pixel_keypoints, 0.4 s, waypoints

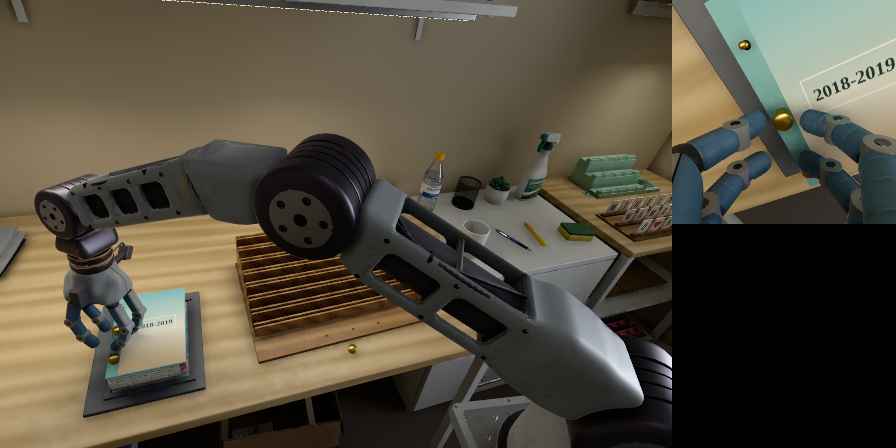R -395 193 667, -10 87 48, 99 12 -2, 25, tips 18 -21 147, 18 20 146, -18 18 147, -18 -19 147. Base. Camera 1458, 10 -81 -58

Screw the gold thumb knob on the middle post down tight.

R263577500273667487296648525t500502500i500499500m500500500r500499500 B500500500
